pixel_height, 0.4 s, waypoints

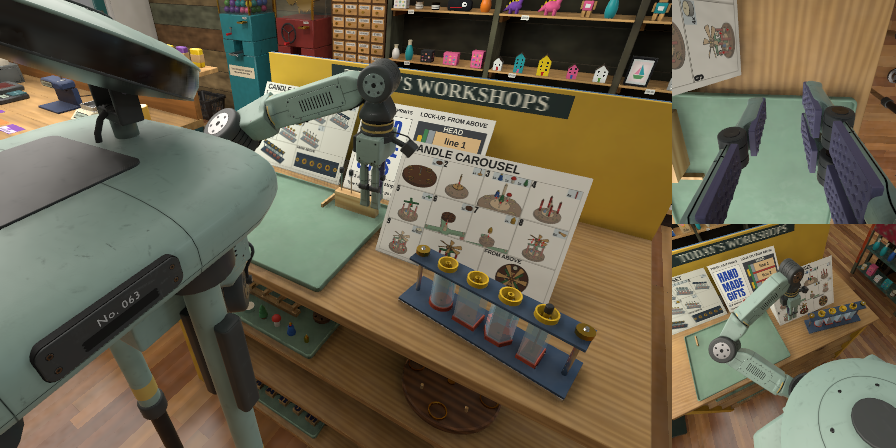R 78 435 750, 0 100 0, -51 0 -86, 28. Base. Camera 652, -1 56 83, 100 2 0

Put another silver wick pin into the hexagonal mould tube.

R362168208500497500500
